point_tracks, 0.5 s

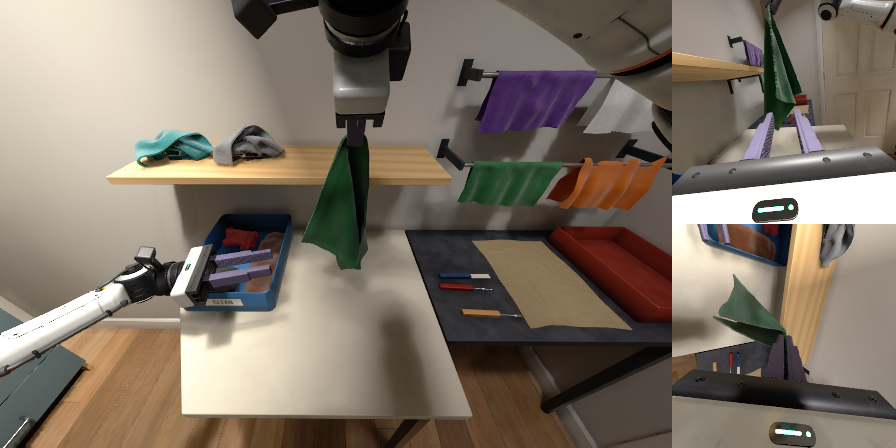R 31 -141 357, 5 17 98, 1 -98 17, 3. L -153 84 491, 98 -15 11, 18 60 -78, 36. Base. Head 0 38. Camera 576, 0 -79 -61
0: (357.6, 71.3, 0.239)
1: (354.2, 141.2, 0.355)
2: (354.1, 128.1, 0.359)
10: (207.7, 271.1, 0.477)
11: (264.3, 271.2, 0.468)
12: (265.8, 252.3, 0.513)
base: (0.000, 0.000, 0.000)
head: (-0.002, 0.659)

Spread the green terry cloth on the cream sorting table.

0: (357.8, 71.5, 0.239)
1: (354.3, 140.6, 0.355)
2: (354.2, 128.6, 0.359)
10: (225.6, 251.8, 0.492)
11: (277.9, 255.3, 0.468)
12: (281.5, 237.4, 0.512)
